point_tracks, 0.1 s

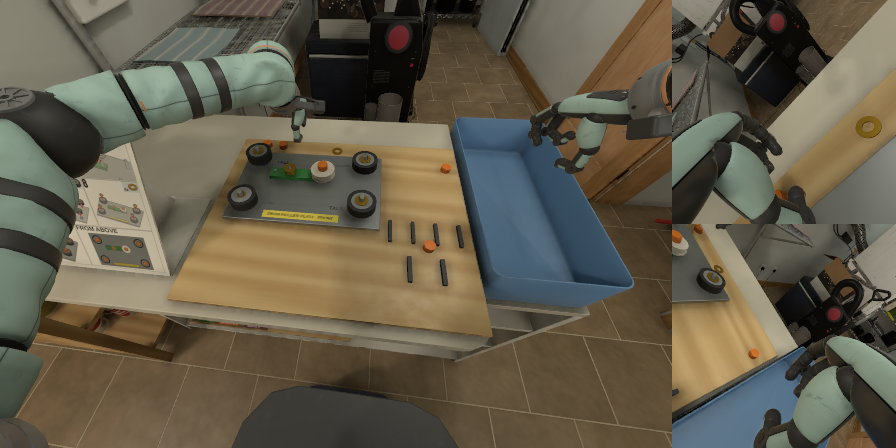R 310 -100 377, 3 57 82, -22 -80 56, 22, tips 13 16 90, 14 63 91, 5 37 62. L -81 -216 606, 2 57 82, -9 82 -57, 23, tips 14 -14 90, 14 -64 91, 5 -37 62. Base. Head 7 42. Camera 446, -3 -57 -82
0: (615.3, 69.0, 0.278)
1: (554.2, 164.9, 0.365)
2: (535.0, 146.6, 0.389)
3: (0.013, 0.016, 0.090)
4: (0.014, 0.063, 0.091)
5: (0.005, 0.037, 0.062)
10: (293.3, 80.3, 0.507)
11: (299.4, 138.1, 0.593)
12: (302.4, 126.9, 0.618)
13: (0.014, -0.014, 0.090)
14: (0.014, -0.064, 0.091)
15: (0.005, -0.037, 0.062)
base: (0.000, 0.000, 0.000)
head: (0.127, 0.730)

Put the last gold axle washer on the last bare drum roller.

0: (615.6, 69.1, 0.278)
1: (554.3, 164.9, 0.365)
2: (535.1, 146.7, 0.389)
3: (0.013, 0.016, 0.091)
10: (302.8, 82.1, 0.513)
11: (305.5, 138.8, 0.600)
12: (312.6, 128.1, 0.623)
13: (0.014, -0.014, 0.091)
